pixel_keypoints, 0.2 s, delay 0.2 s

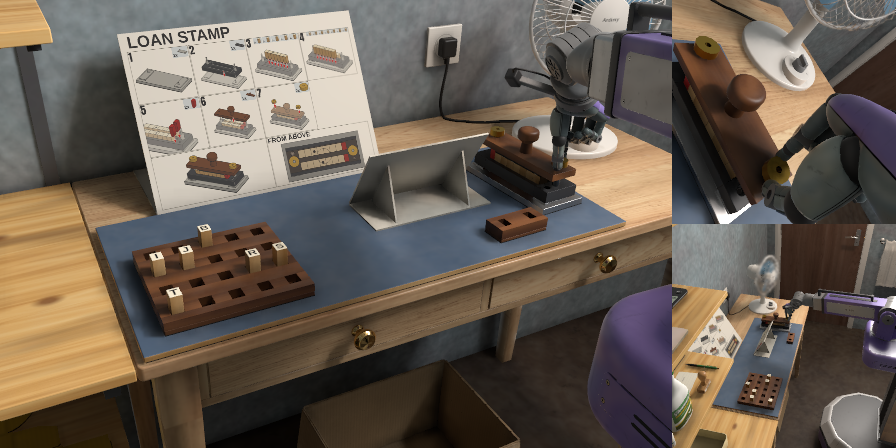R 367 -107 1136, -2 87 50, 51 -42 75, 4, tips 15 30 121, 16 65 123, 7 33 70, -8 29 65, -17 31 57. Base. Camera 566, 1 -87 -50

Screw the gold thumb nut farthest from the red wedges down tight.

R735296500716402507727401493t503512497i501488498m500500500r500500499l500500501 B500500500
